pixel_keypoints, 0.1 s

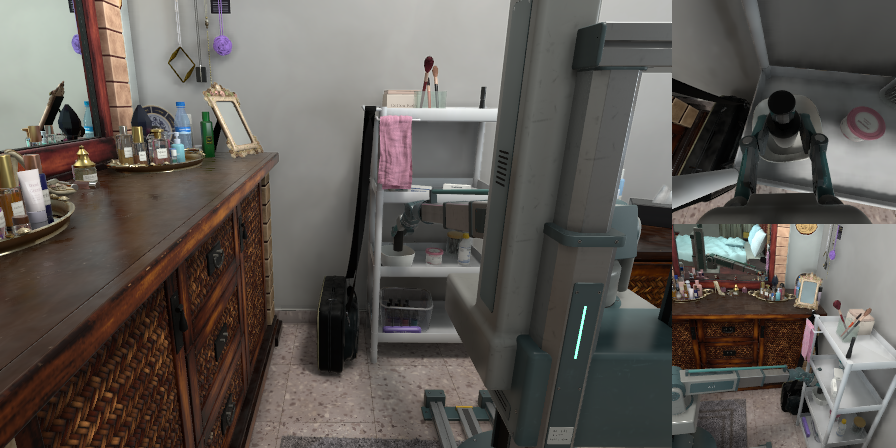R 260 35 1710, -14 37 92, 99 -5 17, 38. Base. Camera 675, 1 -96 -28

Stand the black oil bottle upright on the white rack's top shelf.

R570495500556512501568511499 B500500500
